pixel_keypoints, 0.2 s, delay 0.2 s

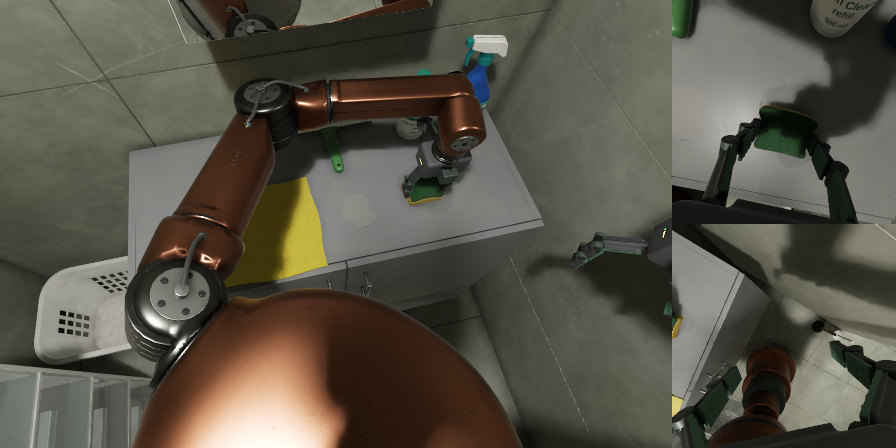R 462 100 600, 0 42 91, 85 48 -23, 138. L 220 -90 910, -2 32 95, 98 -19 8, 78. Camera 820, 0 -42 -91

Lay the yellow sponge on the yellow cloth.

R842553500 L607436480610463482574473482
